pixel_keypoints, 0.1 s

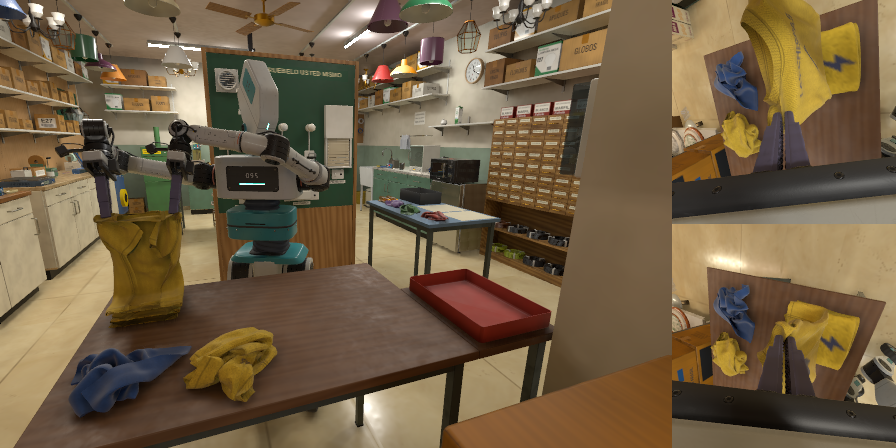R -652 -28 943, 22 97 -13, -32 20 93, 5. L -490 -40 1001, 0 98 -21, -31 20 93, 4. Base. Camera 1306, 0 -97 -24

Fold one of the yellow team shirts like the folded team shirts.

R266414495269472493271473485 L342413495338468485337466493 B500500500
